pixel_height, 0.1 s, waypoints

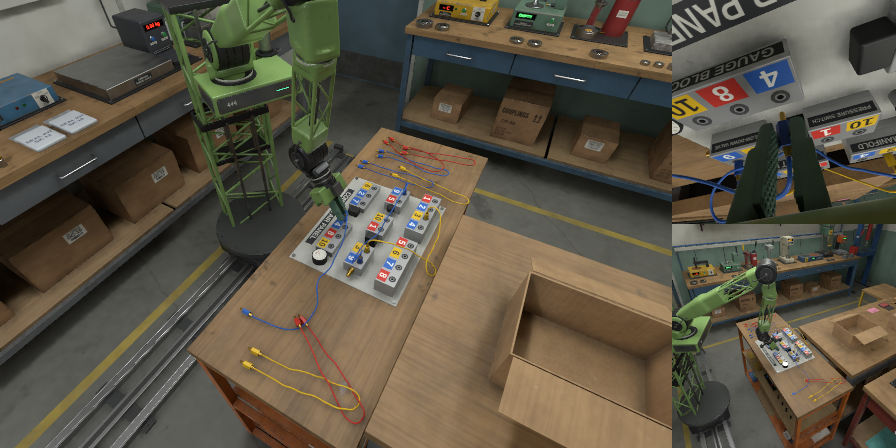R 23 818 789, 44 85 -30, 57 0 82, 13. Base. Camera 883, 0 73 68, 100 0 0

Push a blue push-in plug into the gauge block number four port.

R344220055500500500487 B500500500
